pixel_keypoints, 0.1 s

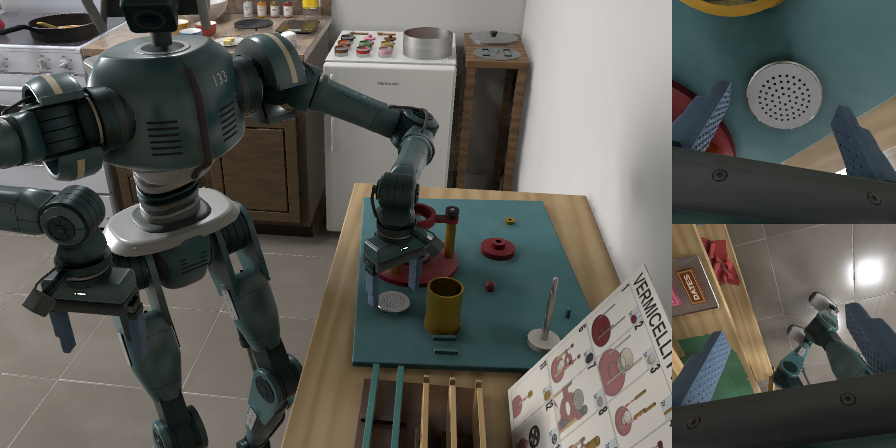R -326 171 897, 0 87 49, -99 -6 12, 96. L 108 125 1192, 2 87 50, -84 29 -47, 84. Base. Camera 1608, -1 -86 -50

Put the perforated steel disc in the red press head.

R252574500 L559526506 B500500500
